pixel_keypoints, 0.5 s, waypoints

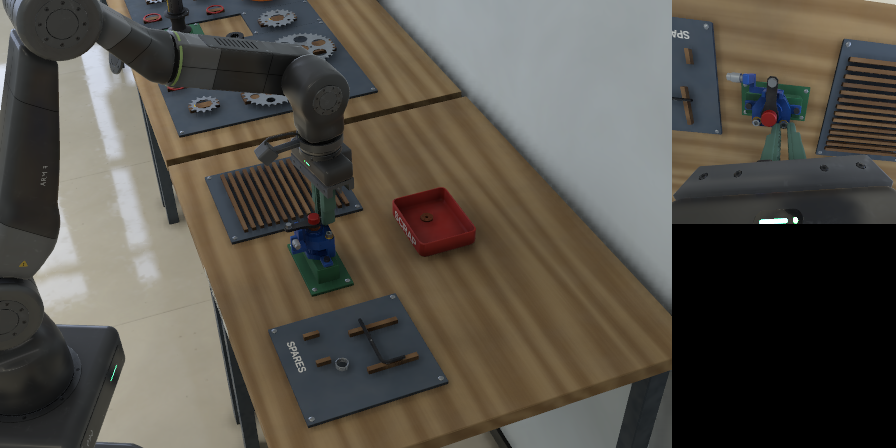R -17 -17 1380, 4 77 63, -51 -52 68, 9. Base. Camera 941, -5 -77 -63

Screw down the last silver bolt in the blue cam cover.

R484390499493496494484472504 B500500500
